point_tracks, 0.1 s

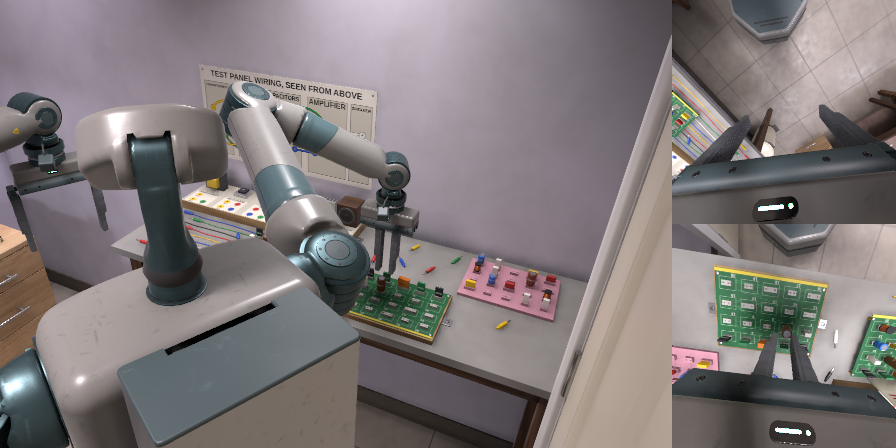R 122 104 1277, -2 86 51, -90 -24 36, 23. L -558 20 1083, -2 86 51, -80 30 -53, 128. Base. Camera 837, 2 -86 -51
0: (387.9, 223.6, 1.215)
1: (392.8, 267.7, 1.269)
2: (376.3, 263.0, 1.285)
10: (53.1, 181.0, 1.022)
11: (28.9, 244.0, 1.044)
12: (104.5, 222.2, 1.122)
base: (0.000, 0.000, 0.000)

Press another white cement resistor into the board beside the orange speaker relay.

0: (406.5, 220.4, 1.226)
1: (410.3, 264.4, 1.279)
2: (394.2, 259.9, 1.294)
10: (53.5, 181.0, 1.022)
11: (29.1, 243.9, 1.044)
12: (104.8, 222.2, 1.122)
